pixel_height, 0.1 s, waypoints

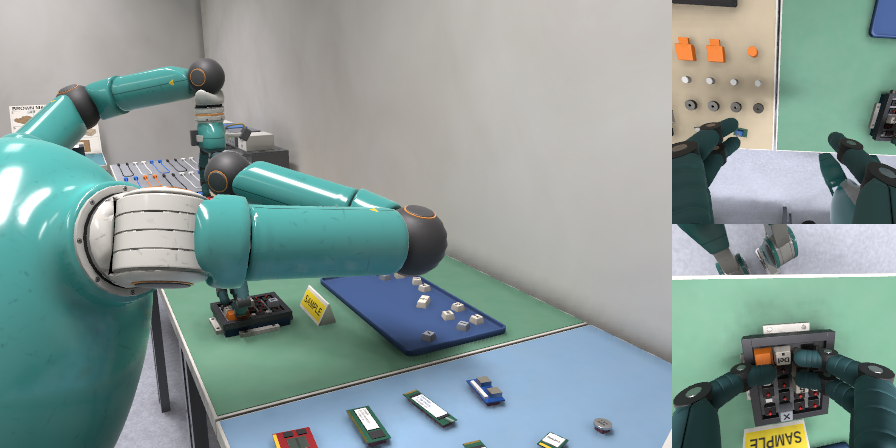R -180 386 903, -5 99 13, -41 -14 90, 16, tips 0 -16 124, 12 18 131, -12 18 130. L -255 246 1187, 1 100 0, 40 0 -92, 97, tips 0 58 145, 12 -57 146, -12 -57 147. Base. Camera 417, -1 26 97, 100 3 0

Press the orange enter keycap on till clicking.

R233299047489500496509t500493511i500500500m500500502 L216192171499500500501t500501501i500500500m500499500 B500500500
